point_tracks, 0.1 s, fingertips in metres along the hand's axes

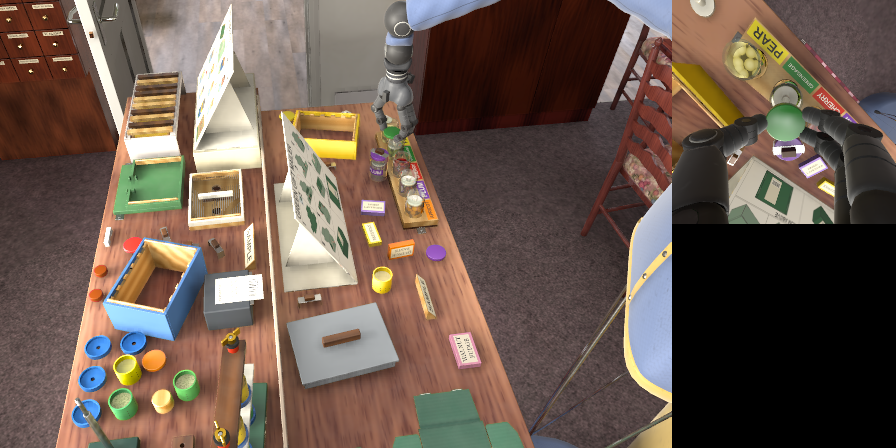R 170 -286 1727, 0 69 72, 72 49 -48, 42, tips 0 -33 176, 15 32 178, -15 32 178. Base. Camera 1956, 0 -70 -72
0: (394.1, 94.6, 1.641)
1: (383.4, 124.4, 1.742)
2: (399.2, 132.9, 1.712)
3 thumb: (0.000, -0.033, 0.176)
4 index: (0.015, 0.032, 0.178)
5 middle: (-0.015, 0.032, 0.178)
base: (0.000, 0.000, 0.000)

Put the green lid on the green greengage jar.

0: (394.8, 94.6, 1.644)
1: (385.9, 125.3, 1.741)
2: (398.0, 131.8, 1.719)
3 thumb: (0.000, -0.006, 0.167)
4 index: (0.015, 0.011, 0.172)
5 middle: (-0.015, 0.011, 0.172)
